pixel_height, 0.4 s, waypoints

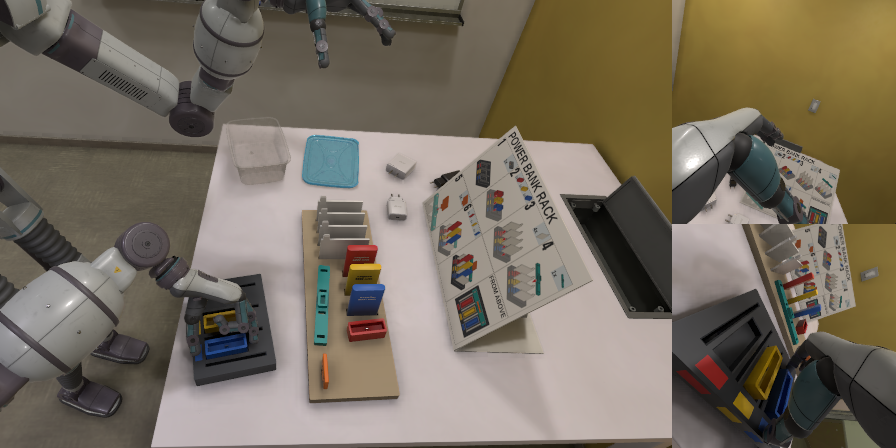R -144 824 409, 16 81 -57, 96 -1 26, 64, tips 22 -1 153, 21 114 154, 9 54 92. L 74 383 810, 52 53 -67, -85 22 -48, 119, tips 21 14 152, 30 -130 154, 6 -130 154. Base. Camera 876, 7 74 67, 100 -10 0

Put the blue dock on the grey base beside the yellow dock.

R228333079501501501497t500503500i500500500m500500500 L354045493 B500500500
